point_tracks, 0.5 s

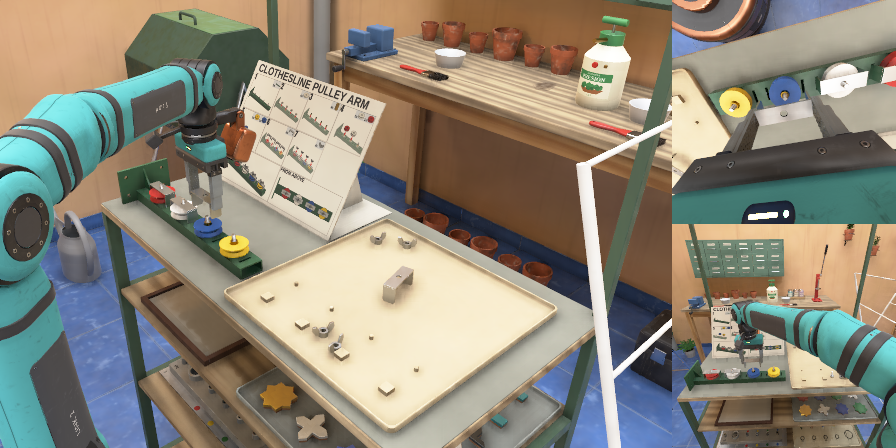R -255 -55 1219, -1 87 49, -66 -37 65, 72. Camera 667, 2 -87 -49
0: (198.5, 137.1, 1.160)
1: (217.0, 203.1, 1.189)
2: (192.1, 187.0, 1.249)

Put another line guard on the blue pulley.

0: (198.5, 140.7, 1.165)
1: (215.0, 205.3, 1.199)
2: (193.5, 191.0, 1.250)
